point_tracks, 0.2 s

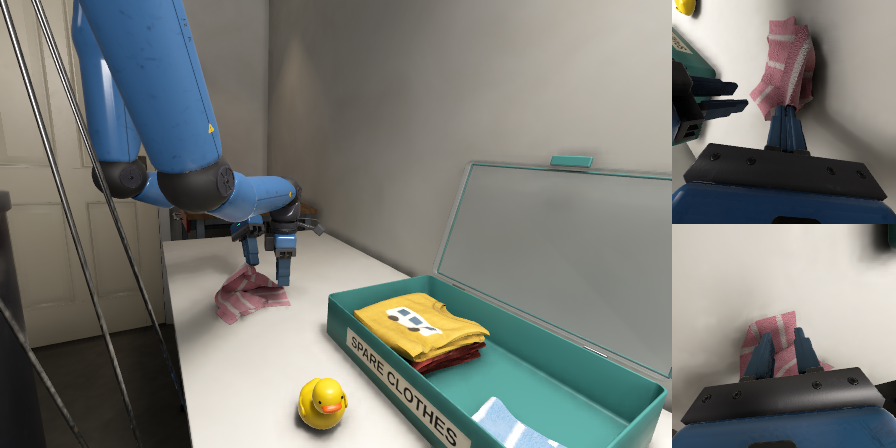R -136 138 805, -6 97 22, 28 23 -93, 30. L -230 103 870, 24 92 -30, -71 38 59, 2. Base. Camera 1169, 6 -97 -22
0: (282.9, 231.7, 0.778)
1: (280.5, 273.4, 0.828)
2: (282.8, 281.1, 0.782)
10: (244.8, 220.2, 0.906)
11: (249.3, 261.4, 0.876)
12: (253.7, 259.0, 0.863)
base: (0.000, 0.000, 0.000)

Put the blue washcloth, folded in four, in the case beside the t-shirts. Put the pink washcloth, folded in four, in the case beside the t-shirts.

0: (282.6, 232.5, 0.778)
1: (280.2, 274.1, 0.829)
2: (282.6, 281.9, 0.782)
10: (244.8, 220.2, 0.906)
11: (249.2, 261.5, 0.877)
12: (253.9, 258.9, 0.863)
